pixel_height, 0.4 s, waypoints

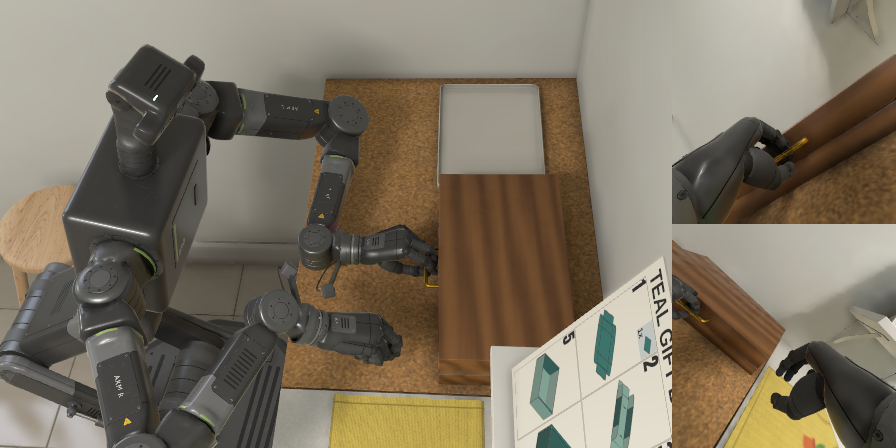R -36 1286 783, 31 95 -2, 95 -31 5, 25, tips 15 27 125, 24 66 126, 6 67 125, -10 40 66, -22 39 60. L 66 1380 1023, 77 64 -6, -63 77 5, 4, tips 16 -37 123, 24 -57 125, 6 -55 123, -10 -41 61, -22 -40 54. Base. Camera 1433, -6 77 64, 100 8 0

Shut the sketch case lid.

R376352147t500500500i500500500m500500500l500500500 L423266061500500500518t499507501i500493500m500487502r500500503l501501504 B500500500
